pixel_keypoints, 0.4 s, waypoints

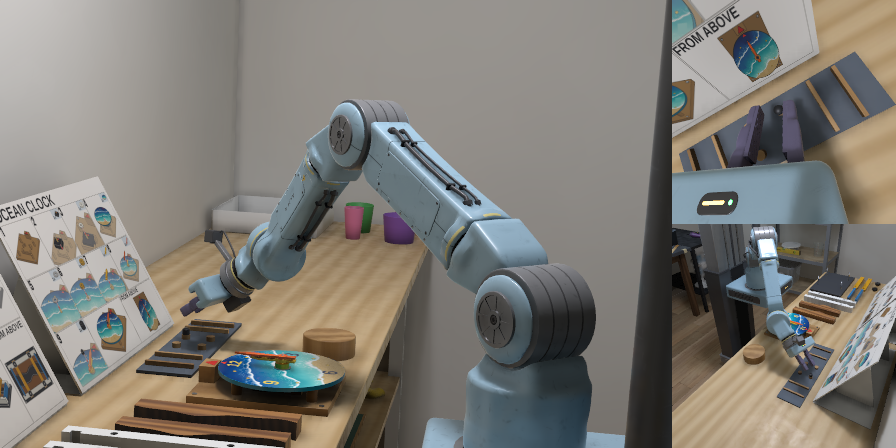R -239 142 1924, -73 51 47, 49 -11 87, 24. Base. Camera 534, 5 -99 -17

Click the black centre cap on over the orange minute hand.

R401600502348652502362645502 B500500500
